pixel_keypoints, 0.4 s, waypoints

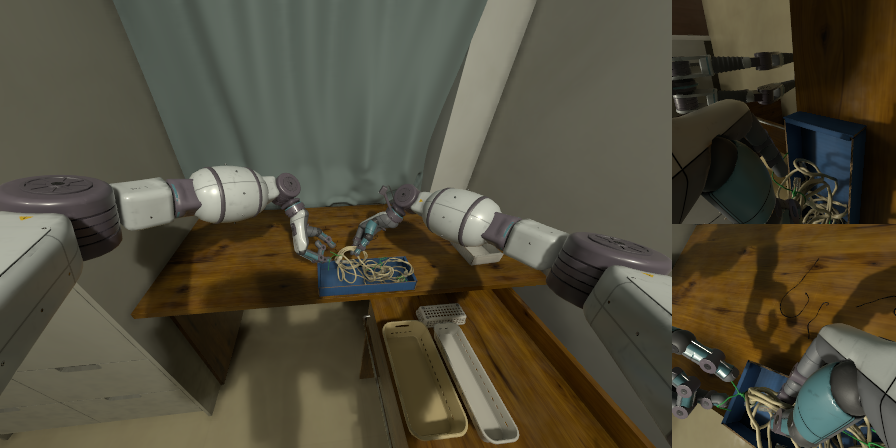R 71 94 785, -52 82 -25, -37 5 93, 0, tips 22 46 154, 27 64 155, 9 56 79. L -25 93 760, 81 42 41, 25 -87 42, 16, tips 21 -32 153, 23 -83 155, 9 -54 93. Base. Head 0 36. Camera 750, 0 -81 -58

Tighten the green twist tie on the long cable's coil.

R535497500t501516494i502485494m500500500 L452511482485528477482539489t500500500i500500500m500500500 B500500500
